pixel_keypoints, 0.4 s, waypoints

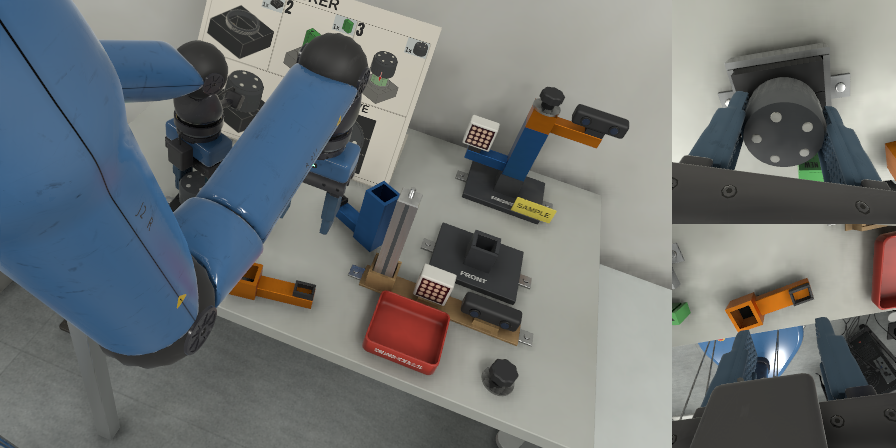R -41 -14 796, -17 68 71, 93 35 -12, 52. L -219 -52 948, -17 68 71, 77 54 -34, 59. Base. Camera 1529, 17 -68 -71

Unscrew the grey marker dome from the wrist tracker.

L363361499385450521340448478 B501500500
